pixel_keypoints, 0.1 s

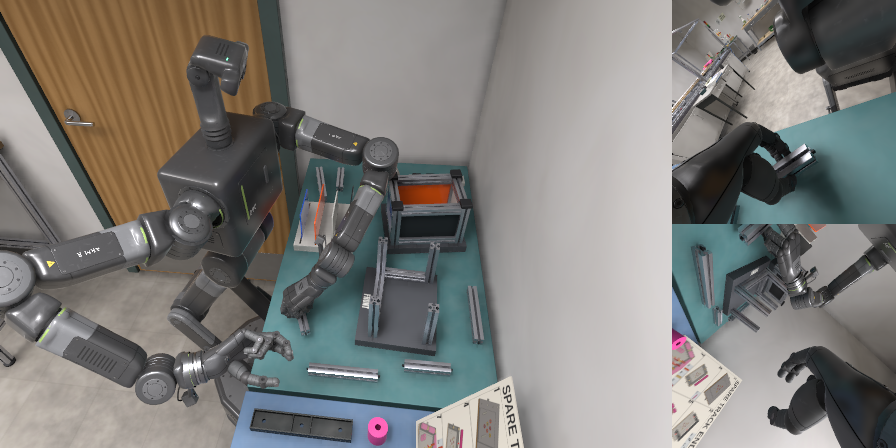R -107 271 830, 93 23 -27, 36 -66 67, 43, tips 15 17 124, 24 75 125, 6 76 125, -10 40 66, -22 39 59. L -99 236 1201, 3 71 70, 97 -20 16, 19, tips 15 -29 124, 23 -63 125, 6 -64 125, -10 -40 60, -21 -40 54. Base. Camera 1904, -3 -71 -70

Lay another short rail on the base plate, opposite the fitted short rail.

R389682500435735498450688502t499500500r500500500l500500500 L459568464467608466458612467t501482494i499509497m499509496r500499497l500500499 B500500500
